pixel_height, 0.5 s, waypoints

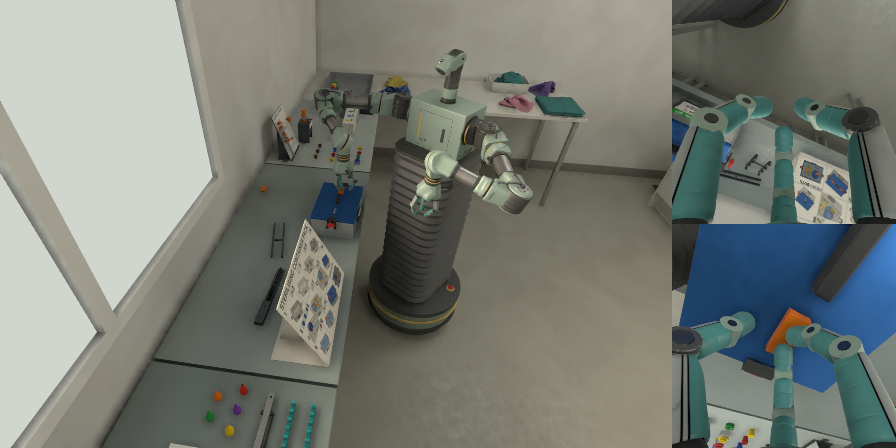R 47 1015 1548, 0 100 0, -98 0 18, 24, tips 0 -38 147, 9 6 146, -11 5 146. L 352 905 1219, -7 99 13, 73 14 -67, 24, tips 0 20 147, 18 -10 147, -18 -10 147. Base. Camera 1143, 1 63 78, 100 -2 0

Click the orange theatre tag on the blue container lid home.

R341190105500500499502t500500500i504502503m506501501 L421210238500500500499t500500500i500500500m500501500 B500500500
